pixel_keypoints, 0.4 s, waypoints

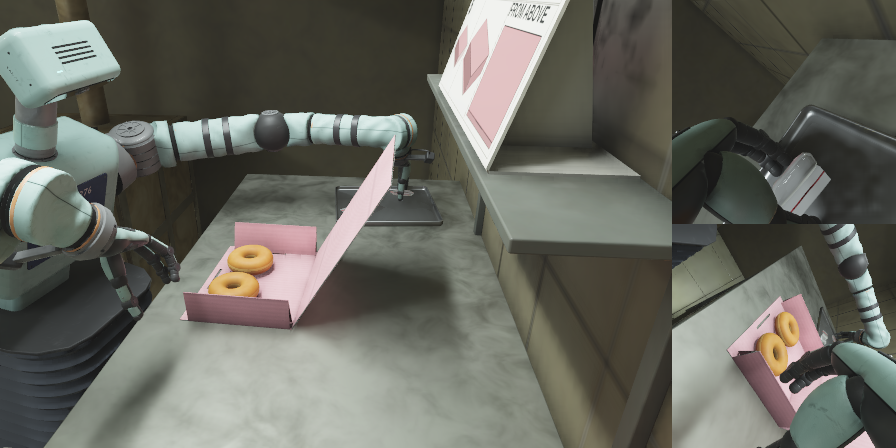R -240 90 643, 33 87 37, 19 -45 87, 68, tips 12 -1 104, 18 80 105, 3 79 105. L 166 -81 1237, 0 90 43, -22 42 -88, 48, tips 12 -9 105, 17 -70 106, 3 -70 106. Base. Camera 1327, 0 -90 -43

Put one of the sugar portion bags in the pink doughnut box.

R271481500300630503333576497t500500500i500500500m500500500 L567384501563458507565447494t500495500i500507500m500506499 B500500500
